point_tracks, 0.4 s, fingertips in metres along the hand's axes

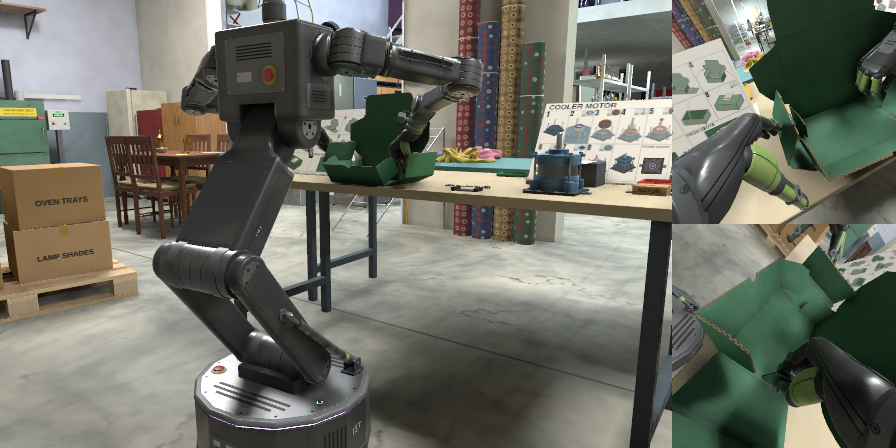R 225 -182 1752, 15 98 15, -71 0 70, 0, tips 16 39 123, 23 52 124, 3 50 123, -12 51 120, -23 48 108. L -48 -258 1872, 35 94 -3, -70 24 -67, 96, tips 15 12 123, 20 -107 124, 4 -106 125, -13 -107 122, -28 -104 102. Base. Camera 968, -1 -98 -18
0: (397.2, 133.2, 1.735)
1: (404.2, 168.7, 1.745)
2: (399.5, 169.1, 1.759)
3 thumb: (0.016, 0.039, 0.123)
4 index: (0.023, 0.052, 0.124)
5 middle: (0.003, 0.050, 0.123)
6 ring: (-0.012, 0.051, 0.120)
7 little: (-0.023, 0.048, 0.108)
10: (310.2, 120.5, 1.876)
11: (309.9, 153.9, 1.833)
12: (333.1, 149.2, 1.911)
13 thumb: (0.015, 0.012, 0.123)
14 index: (0.020, -0.107, 0.124)
15 middle: (0.004, -0.106, 0.125)
16 ring: (-0.013, -0.107, 0.122)
17 little: (-0.028, -0.104, 0.102)
base: (0.000, 0.000, 0.000)

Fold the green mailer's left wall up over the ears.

0: (398.0, 137.0, 1.737)
1: (404.7, 172.4, 1.744)
2: (400.0, 172.9, 1.758)
3 thumb: (0.020, 0.072, 0.107)
4 index: (0.020, 0.036, 0.116)
5 middle: (0.004, 0.043, 0.120)
6 ring: (-0.012, 0.050, 0.120)
7 little: (-0.027, 0.049, 0.108)
10: (320.9, 117.8, 1.824)
11: (320.3, 153.5, 1.793)
12: (342.8, 147.4, 1.871)
14 index: (0.022, -0.108, 0.123)
15 middle: (0.004, -0.106, 0.126)
17 little: (-0.028, -0.104, 0.103)
